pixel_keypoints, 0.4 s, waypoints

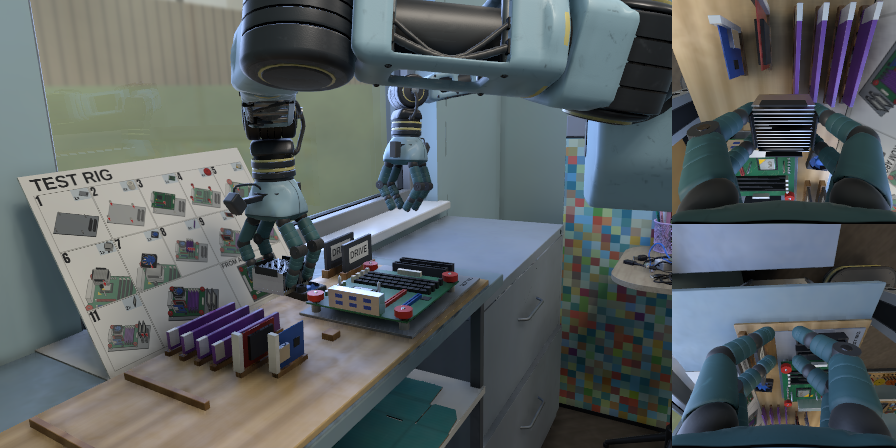R 138 -42 1107, -2 99 11, 81 8 -58, 17, tips 19 -17 131, 19 16 132, -19 17 131, -19 -17 131. L -79 68 780, 5 98 21, -82 -8 57, 48, tips 19 32 130, 19 -33 131, -19 -32 131, -19 32 131. Base. Camera 342, -5 -97 -22

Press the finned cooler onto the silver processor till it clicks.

R568379500559467499573469502t500501501i500500499m500500500r500500500 L501432593491542583519547598t500459481i500558461m500557460r500443462 B500500500
